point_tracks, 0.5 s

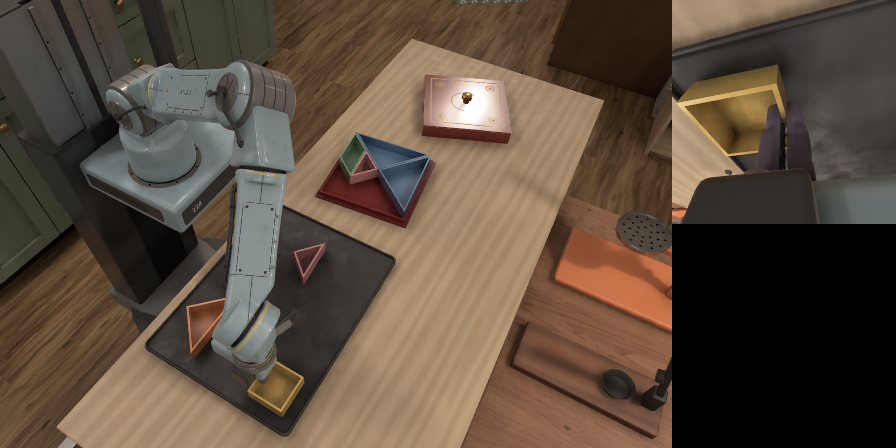R -130 263 874, -1 63 78, -86 -40 31, 3. Base. Camera 881, 1 -63 -78
0: (251.5, 344.4, 0.781)
1: (265.2, 378.0, 0.871)
2: (254.6, 371.5, 0.878)
base: (0.000, 0.000, 0.000)

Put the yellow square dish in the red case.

0: (258.5, 311.8, 0.763)
1: (271.3, 348.7, 0.854)
2: (261.3, 343.7, 0.859)
